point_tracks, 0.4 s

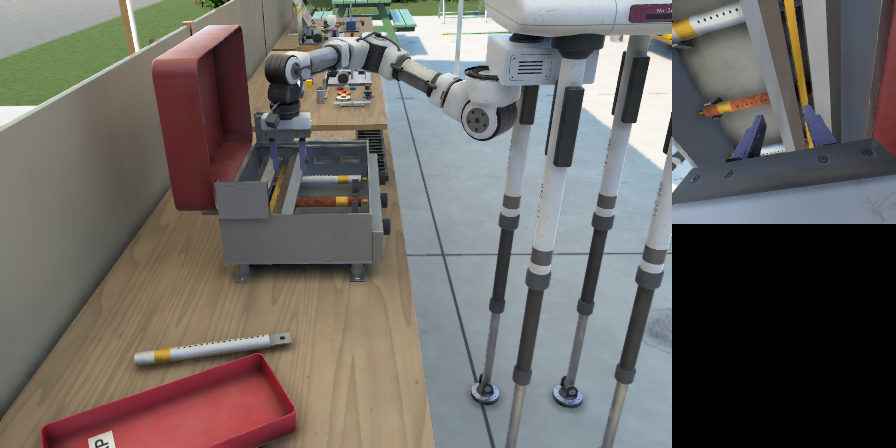R -111 -141 1366, 3 89 46, -100 1 4, 53. Base. Camera 674, -3 -89 -45
0: (284.9, 114.3, 1.311)
1: (303.5, 163.4, 1.364)
2: (273.0, 163.7, 1.367)
base: (0.000, 0.000, 0.000)

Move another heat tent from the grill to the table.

0: (285.1, 119.7, 1.314)
1: (303.4, 168.6, 1.367)
2: (273.0, 168.8, 1.370)
